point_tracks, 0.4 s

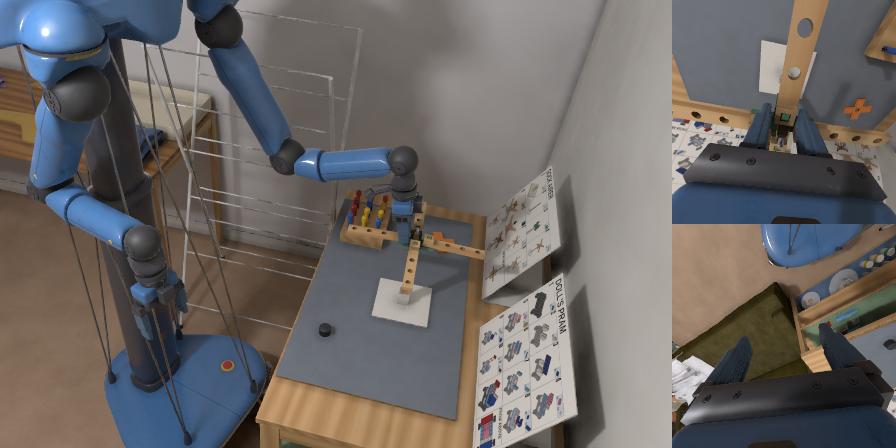R -398 223 1326, 4 83 56, 58 -48 66, 94. L 183 24 1516, 9 80 60, 22 -60 77, 36. Base. Camera 2004, 7 -78 -63
0: (152.7, 279.1, 1.259)
1: (144.5, 333.6, 1.289)
2: (182.7, 304.8, 1.364)
10: (403.0, 195.0, 1.444)
11: (405.2, 225.8, 1.538)
12: (402.5, 238.8, 1.495)
base: (0.000, 0.000, 0.000)

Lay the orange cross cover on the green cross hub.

0: (152.8, 279.2, 1.259)
1: (144.6, 333.7, 1.289)
2: (182.7, 304.9, 1.364)
10: (409.1, 178.4, 1.434)
11: (411.0, 210.3, 1.527)
12: (408.8, 223.0, 1.484)
